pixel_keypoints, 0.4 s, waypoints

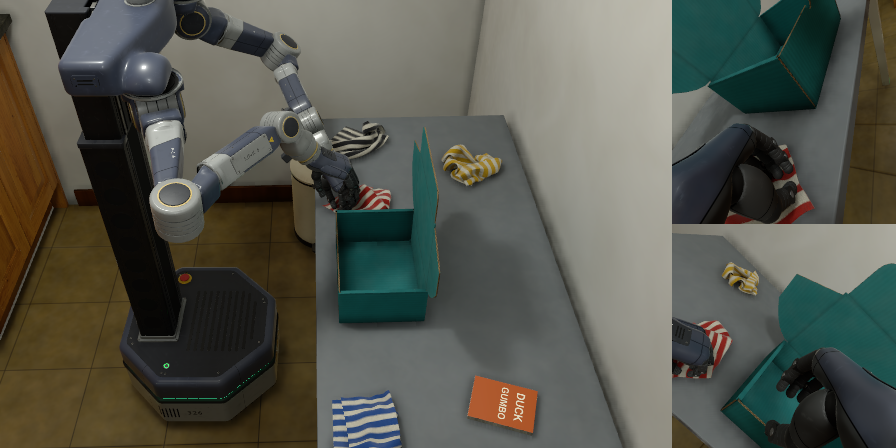R -6 -78 1590, 0 72 69, 98 -14 14, 35, tips 15 22 124, 21 71 125, 4 71 125, -13 72 122, -27 74 110. L 2 -46 1830, 3 74 67, -70 -46 55, 10, tips 16 -38 122, 21 -62 124, 4 -64 124, -13 -66 121, -27 -69 110. Base. Camera 2044, 0 -72 -69

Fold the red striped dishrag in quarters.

R496388500484451500510446500t500500500i500500500m500500500r500500500l500500500 L499421501494468504506480499t499508502i501497501m500497502r500505500l500505500 B500500500
